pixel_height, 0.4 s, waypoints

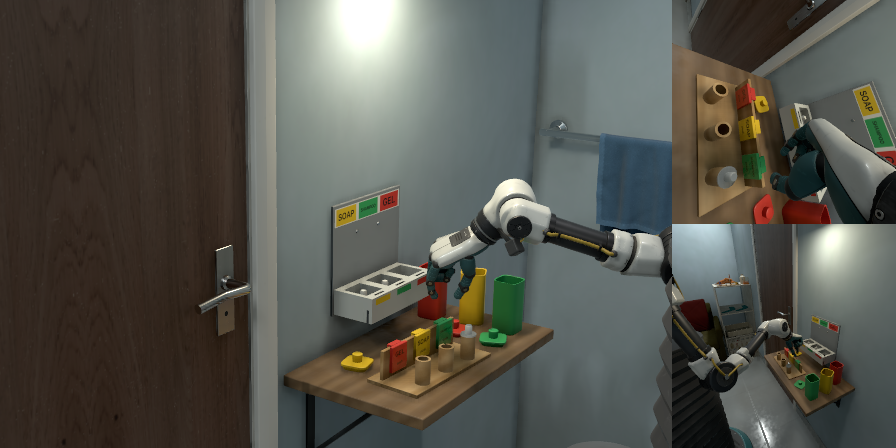R 215 626 1803, -5 94 33, -100 -2 -9, 16, tips 15 24 124, 15 69 126, 7 43 73, -10 40 66, -21 39 58. Base. Camera 753, 0 26 96, 100 -1 0

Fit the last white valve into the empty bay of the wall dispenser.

R468313096501504498499t500500500i500500500m500500501l500500501 B500500500
